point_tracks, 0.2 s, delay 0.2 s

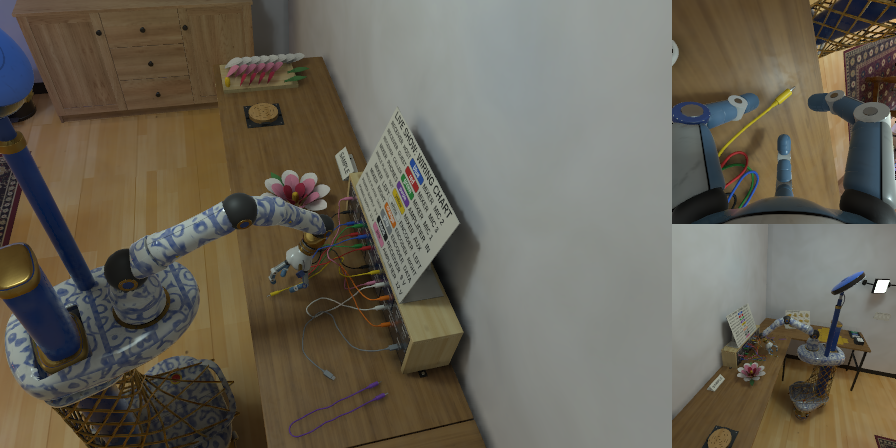R -176 192 1672, -53 74 42, -76 -63 14, 61, tips 0 -39 141, 33 19 140, -33 19 141. Base. Camera 1430, 5 -67 -74
0: (300.1, 255.2, 1.622)
1: (291.0, 288.9, 1.667)
2: (272.6, 273.0, 1.678)
3: (0.000, -0.039, 0.141)
4: (0.033, 0.019, 0.140)
5: (-0.033, 0.019, 0.141)
base: (0.000, 0.000, 0.000)

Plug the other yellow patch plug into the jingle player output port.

0: (296.1, 259.0, 1.628)
1: (283.5, 289.6, 1.674)
2: (271.9, 279.2, 1.682)
3: (0.000, -0.027, 0.132)
4: (0.020, 0.011, 0.133)
5: (-0.021, 0.012, 0.133)
